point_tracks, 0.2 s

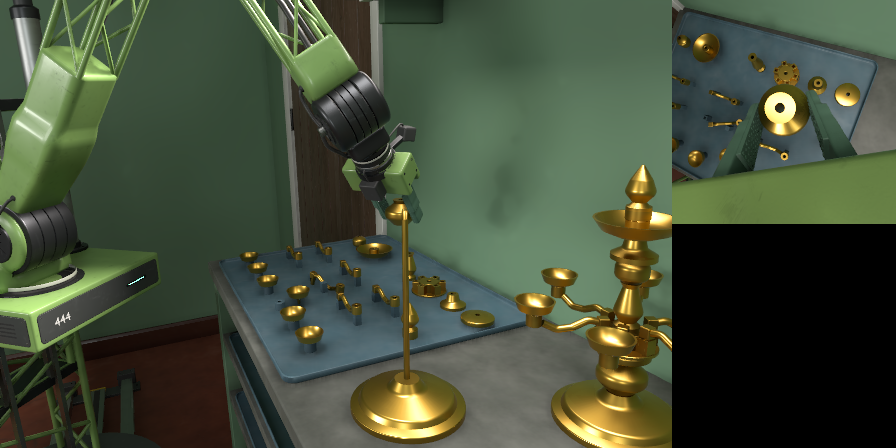R 117 -15 919, 40 61 68, 81 11 -57, 52. Base. Camera 1170, -5 -97 -25
0: (378.3, 168.3, 0.837)
1: (383.8, 212.7, 0.940)
2: (419.5, 217.0, 0.899)
base: (0.000, 0.000, 0.000)

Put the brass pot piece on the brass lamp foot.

0: (374.9, 156.5, 0.789)
1: (389.8, 205.5, 0.885)
2: (420.2, 210.1, 0.843)
